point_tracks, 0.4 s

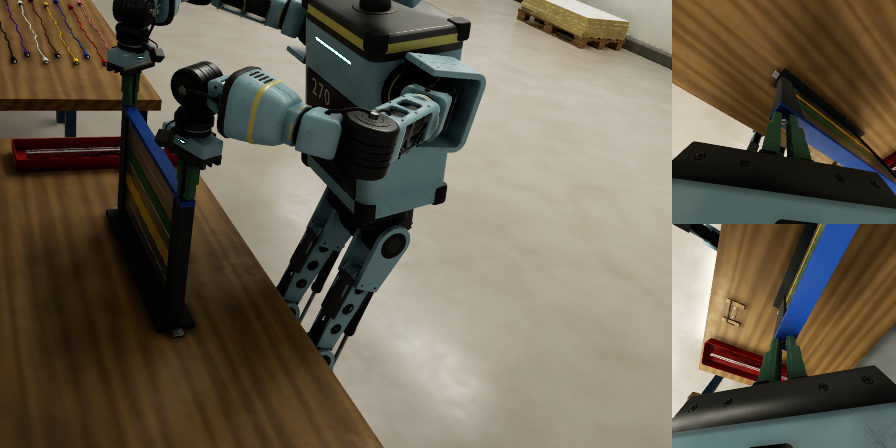R -479 -291 1584, -19 85 49, -41 39 -82, 9. L -279 -63 1272, -20 84 50, -77 -45 45, 9. Base. Camera 946, 20 -85 -49
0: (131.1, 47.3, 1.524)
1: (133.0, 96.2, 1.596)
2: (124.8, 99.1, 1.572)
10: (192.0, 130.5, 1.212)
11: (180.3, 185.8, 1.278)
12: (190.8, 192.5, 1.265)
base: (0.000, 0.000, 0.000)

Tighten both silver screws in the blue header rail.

0: (131.5, 47.5, 1.523)
1: (134.8, 98.5, 1.586)
2: (123.1, 97.4, 1.579)
10: (191.8, 130.3, 1.213)
11: (186.9, 185.9, 1.283)
12: (184.2, 192.3, 1.261)
